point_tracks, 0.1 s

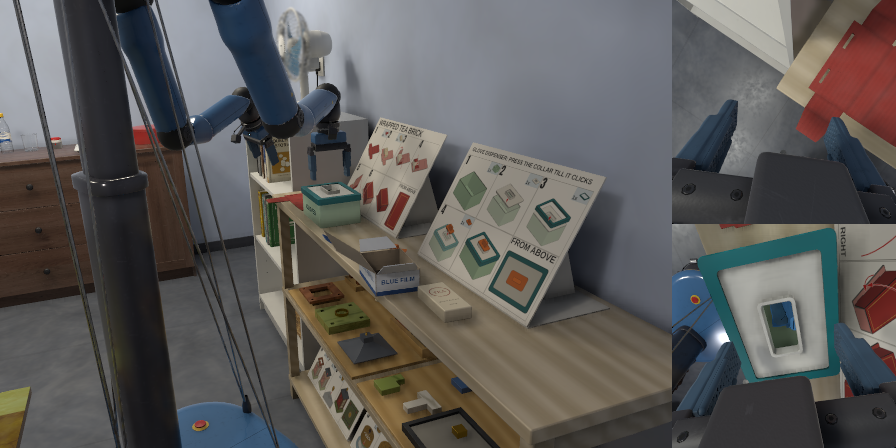R -17 -148 1732, 4 95 30, 94 -14 31, 94. L -238 -226 1983, 24 74 63, 70 32 -64, 87. Base. Camera 520, -4 -95 -30
0: (327.4, 132.0, 1.696)
1: (310.8, 174.9, 1.715)
2: (347.2, 170.6, 1.750)
10: (252.9, 125.9, 1.908)
11: (274.5, 160.0, 1.949)
12: (254.9, 152.1, 2.018)
base: (0.000, 0.000, 0.000)

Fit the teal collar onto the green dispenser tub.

0: (326.8, 135.6, 1.699)
1: (310.3, 178.4, 1.718)
2: (346.7, 174.0, 1.753)
10: (253.0, 125.9, 1.908)
11: (274.5, 160.0, 1.949)
12: (254.9, 152.1, 2.017)
